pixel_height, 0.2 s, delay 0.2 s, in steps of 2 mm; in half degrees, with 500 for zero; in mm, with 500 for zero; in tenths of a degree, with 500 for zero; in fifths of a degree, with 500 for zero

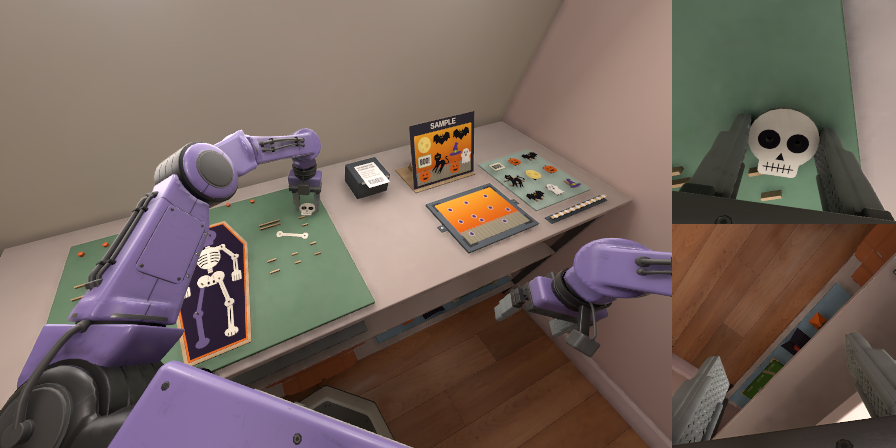R 390 511 172, 0 100 0, -96 0 28, 94. L -93 583 560, -2 99 -11, 100 2 -6, 52. Base. Head 16 50. Camera 1410, 0 77 64, 100 0 0

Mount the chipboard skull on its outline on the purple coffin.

R527319449 L297199432502495500490 B500500500
